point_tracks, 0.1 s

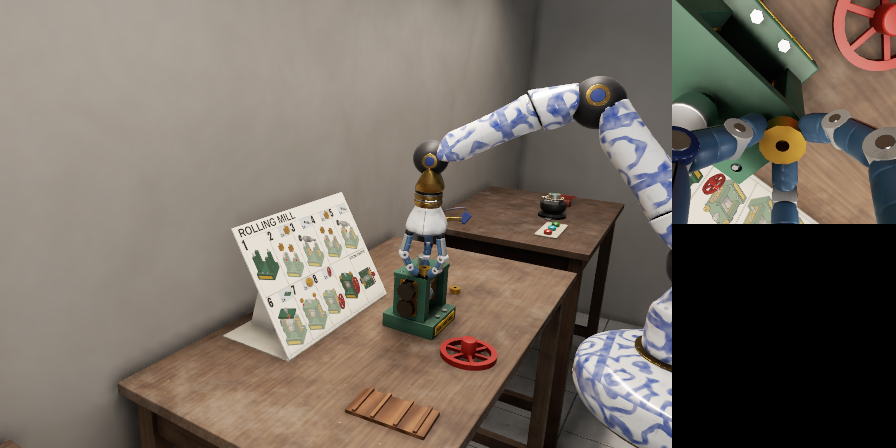R 196 100 1220, -1 95 32, -31 30 -90, 23, tips 0 -20 146, 17 9 146, -15 9 146. Base. Camera 1402, 1 -96 -28
0: (426.1, 216.6, 1.181)
1: (424.2, 264.2, 1.239)
2: (421.0, 271.4, 1.201)
3: (0.000, -0.020, 0.146)
4: (0.017, 0.009, 0.146)
5: (-0.015, 0.009, 0.146)
base: (0.000, 0.000, 0.000)

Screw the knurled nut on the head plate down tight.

0: (425.7, 216.3, 1.181)
1: (425.9, 265.6, 1.230)
2: (418.5, 269.0, 1.211)
3: (0.000, -0.005, 0.139)
4: (-0.002, -0.002, 0.135)
5: (0.001, -0.001, 0.136)
